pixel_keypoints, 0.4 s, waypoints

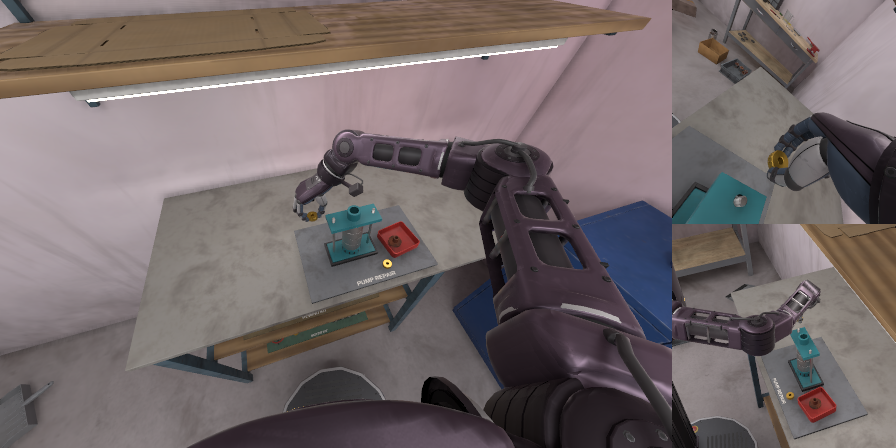R -61 -23 571, 0 62 79, -98 15 -12, 20, tips 13 22 105, 20 54 105, 6 55 106, -9 35 47, -18 35 43. Base. Head -7 52. Camera 1526, 0 -62 -78

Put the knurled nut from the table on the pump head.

R495417447500474458491479454t501515496i499493498m500491497r500500500l500500500 B500500500
